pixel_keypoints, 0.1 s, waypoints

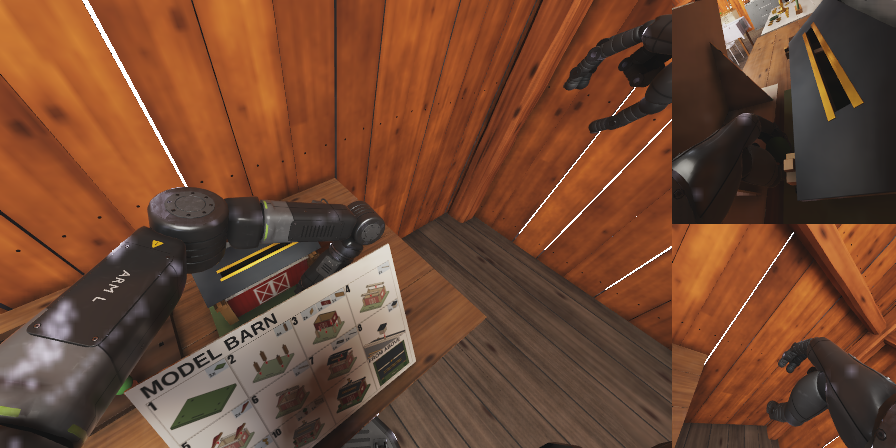R 340 -163 343, -12 23 97, -20 -96 20, 51, tips 15 14 124, 24 80 125, 6 80 125, -10 40 66, -22 39 60. L -61 156 624, -21 55 81, 60 -58 55, 16, tips 14 -35 125, 23 -67 125, 4 -65 123, -10 -40 66, -22 -39 60. Base. Head -4 46. Camera 1431, 0 -68 -73

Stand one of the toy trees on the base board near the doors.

R880173493764353493742280497t500500500i500500500m500500500r500500499l500501499 L493555530486582519481590532t500483495i499506499m501507497r499500500l500500500 B500500500 E498500
